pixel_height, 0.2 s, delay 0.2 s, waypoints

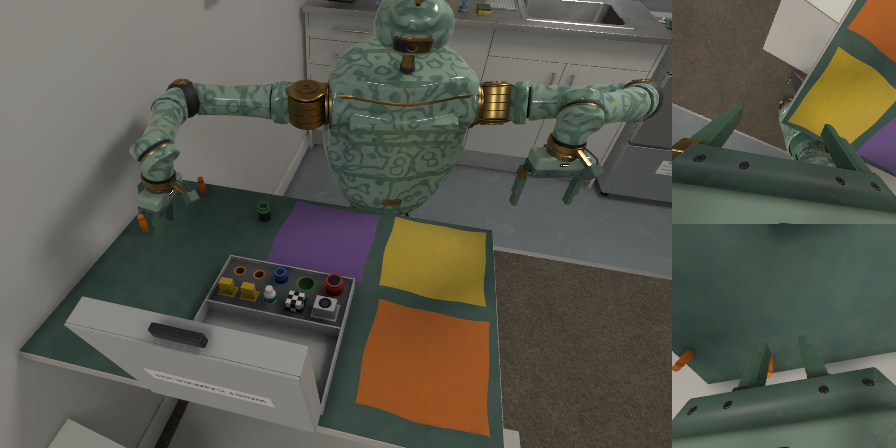R -392 684 721, -18 98 4, -22 0 -98, 40. L 462 590 713, 0 100 0, -100 0 -4, 110. Base. Camera 798, 1 69 73, 100 -1 0

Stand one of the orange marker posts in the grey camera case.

R146208114499501495500 L540198208500500500500 B500500501
